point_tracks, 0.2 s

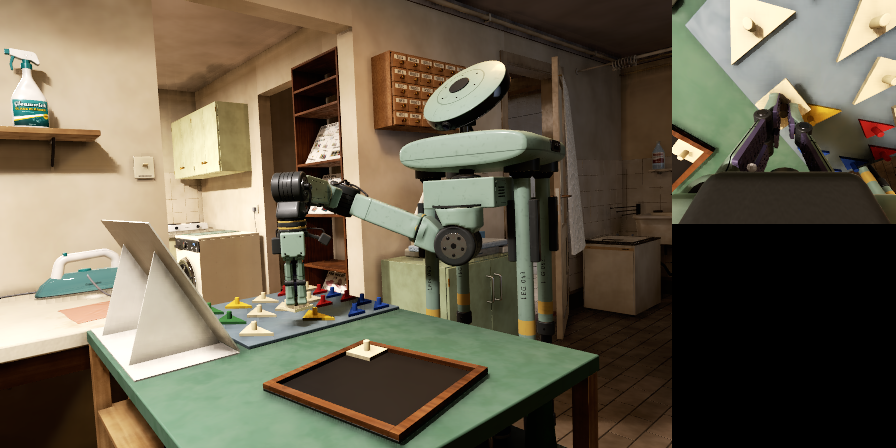R -89 163 1015, 5 100 7, -7 -6 100, 9. Base. Camera 294, -5 -100 -6
0: (292.3, 242.4, 1.007)
1: (295.2, 296.7, 1.000)
2: (295.5, 293.8, 1.029)
base: (0.000, 0.000, 0.000)

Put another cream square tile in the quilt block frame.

0: (292.2, 245.4, 0.943)
1: (295.6, 302.9, 0.940)
2: (295.7, 300.7, 0.961)
